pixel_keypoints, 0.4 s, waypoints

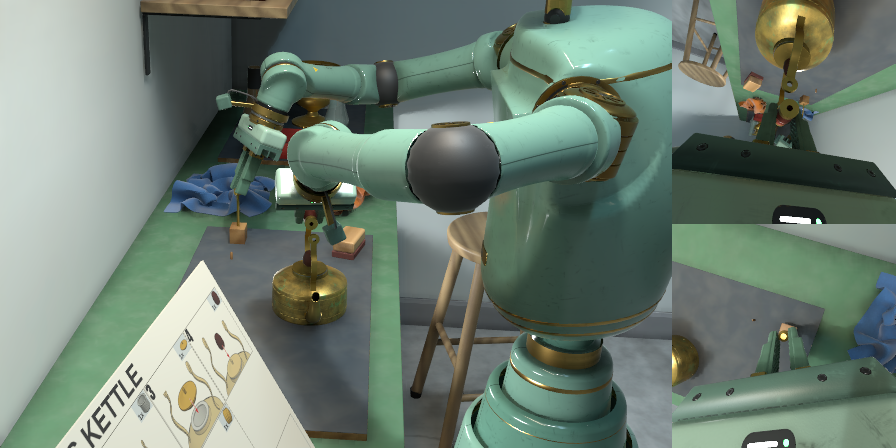R -174 -69 1567, -39 90 19, -46 -37 81, 14. L -40 -14 1314, -11 37 92, -99 1 -13, 19. Base. Camera 681, 4 -92 -39

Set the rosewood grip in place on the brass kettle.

R427318490407414492403410486 L483426505469487502482487500 B500500500
